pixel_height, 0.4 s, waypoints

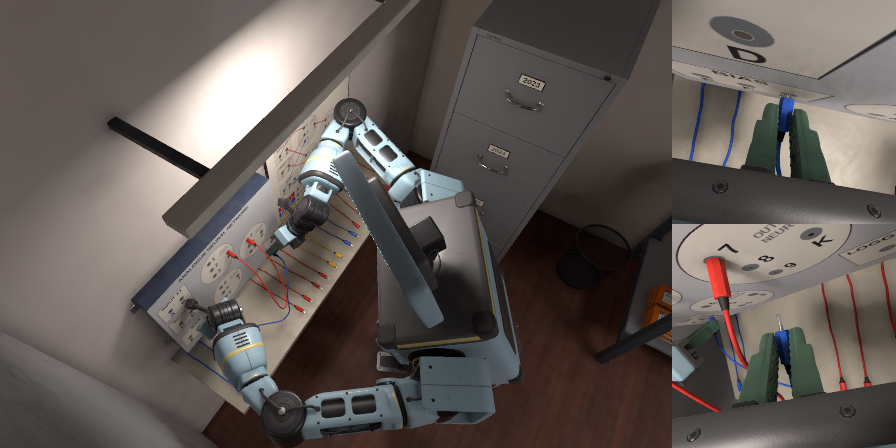R -180 1129 628, -61 78 -17, 46 52 72, 12. L -356 1226 443, -40 88 25, 54 0 84, 11. Base. Camera 1346, 1 84 54, 100 -1 0

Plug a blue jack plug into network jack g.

R271249216501501499489 L210319119501500501489 B500500500
